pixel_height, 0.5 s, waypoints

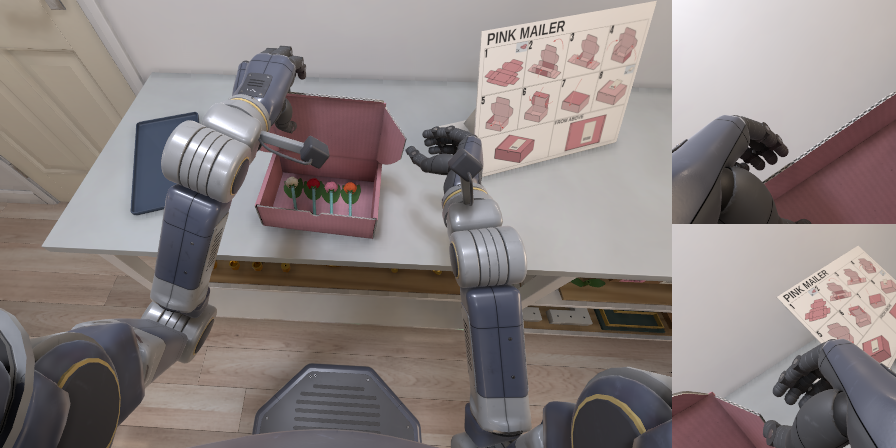R 144 365 386, -52 39 76, 76 -18 62, 24, tips 15 27 124, 21 66 126, 4 66 126, -13 67 122, -27 69 109. L -67 315 437, 15 75 65, -15 66 -73, 66, tips 15 -7 124, 20 -87 125, 4 -87 125, -13 -88 122, -27 -87 110. Base. Camera 564, 0 85 53, 100 0 0

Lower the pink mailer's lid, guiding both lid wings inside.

R403143180494513515501t500500500i500500500m500500500r500500500l500500500 L295105247501491501499t500500500i500500500m500500500r500500500l500498499
